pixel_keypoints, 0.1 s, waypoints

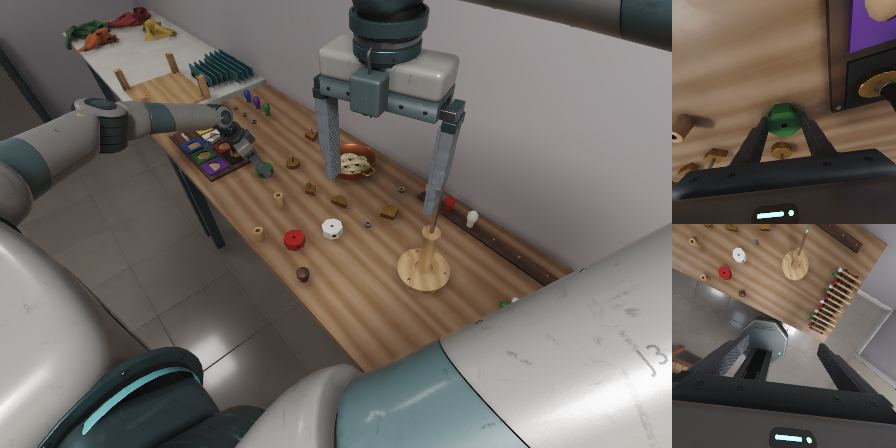R 56 -51 456, 5 68 74, 85 36 -39, 128. L -255 -196 1258, 37 47 80, -52 -61 60, 57. Base. Camera 803, -5 -67 -74

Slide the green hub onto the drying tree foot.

R547309499494414500597469500 L406380498422406496430420501 B500500501
